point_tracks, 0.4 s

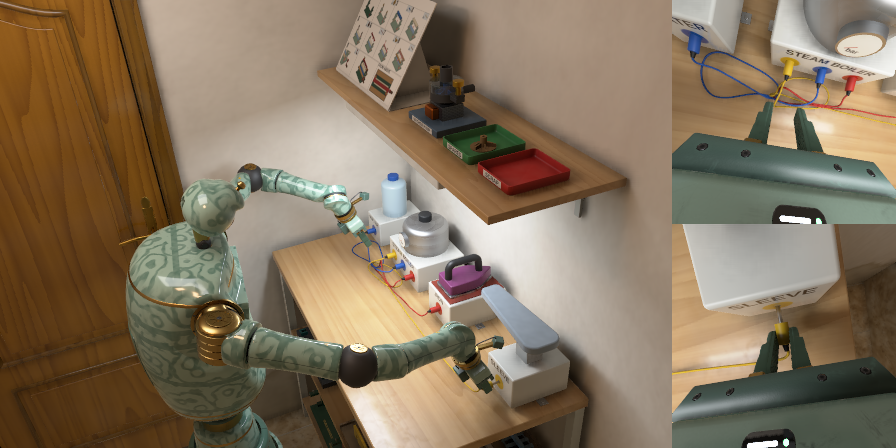R 384 416 1666, 46 67 58, 36 46 -81, 16. L 98 54 2149, 49 66 57, 35 46 -82, 30. Base. Camera 2166, -9 -85 -52
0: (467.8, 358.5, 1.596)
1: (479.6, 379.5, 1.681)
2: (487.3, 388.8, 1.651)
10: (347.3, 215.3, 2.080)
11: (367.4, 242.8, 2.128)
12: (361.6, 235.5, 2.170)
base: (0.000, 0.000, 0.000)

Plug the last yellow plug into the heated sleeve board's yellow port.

0: (477.0, 355.3, 1.602)
1: (490.3, 378.4, 1.680)
2: (494.6, 383.5, 1.664)
10: (347.1, 215.3, 2.080)
11: (367.3, 242.8, 2.128)
12: (361.5, 235.5, 2.170)
base: (0.000, 0.000, -0.002)
